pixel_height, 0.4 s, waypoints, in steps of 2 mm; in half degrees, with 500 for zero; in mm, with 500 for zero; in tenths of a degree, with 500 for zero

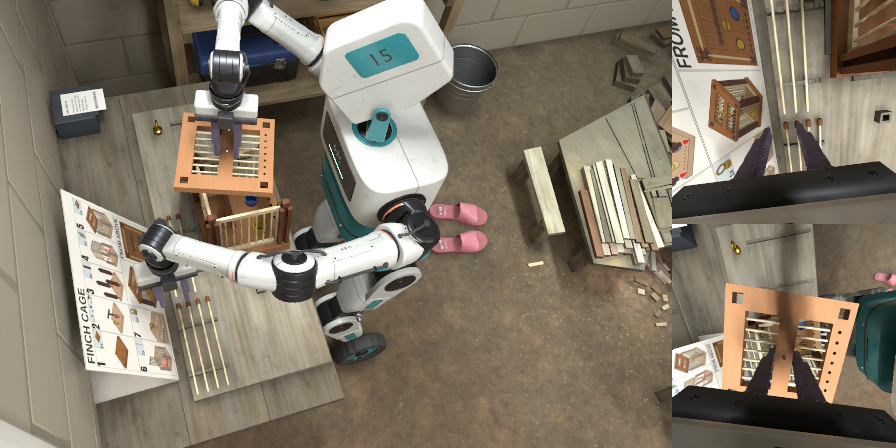R -108 1152 802, -3 100 -6, 100 3 2, 32. L -218 1392 526, 3 100 -8, 94 0 34, 46. Base. Camera 2328, 11 87 47, 99 -12 0

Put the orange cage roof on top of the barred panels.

R237164579507469498468 L173297468 B500500500
